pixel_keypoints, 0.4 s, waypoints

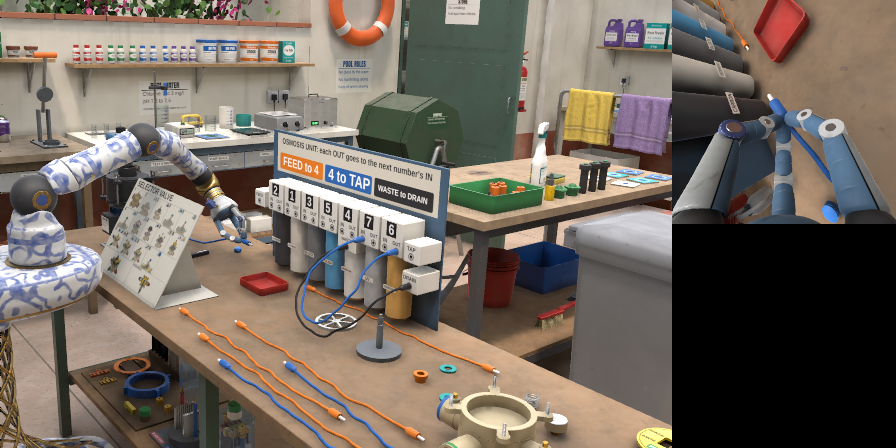R -294 42 2281, 55 79 -25, -55 58 60, 2, tips 0 -10 145, 12 3 146, -5 2 147. Base. Camera 741, 4 -96 -26

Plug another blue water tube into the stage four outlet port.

R386469499406513500405516498t500502500i491499497m508496495 B500500500
